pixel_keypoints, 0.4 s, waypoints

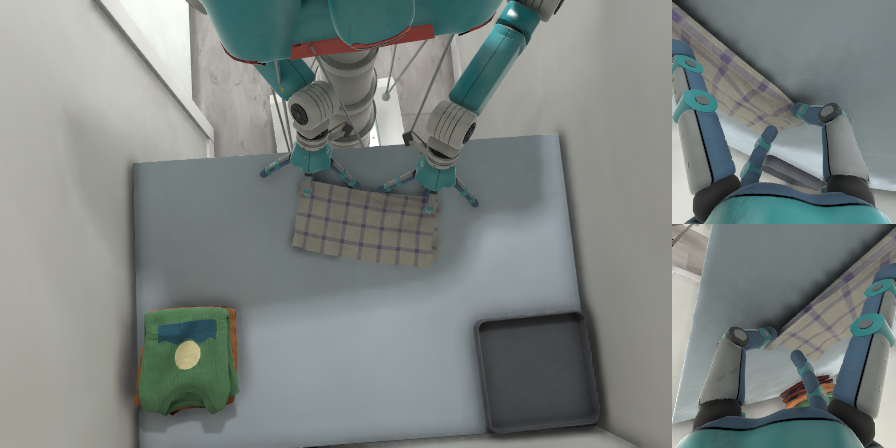R -54 -84 1127, -7 58 81, -11 80 -59, 27, tips 0 -20 123, 97 0 108, 0 20 123, -96 0 108. L 188 -49 1122, -7 59 81, 13 -80 59, 26, tips 0 20 123, 97 0 108, 0 -20 123, -96 0 108. Base. Camera 1932, 0 -13 -99

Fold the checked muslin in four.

R472369480473413485472440488t500499500i500500500m500500500r500500500 L602394479590433486590465486t500500500i500500500m500500500r500500500
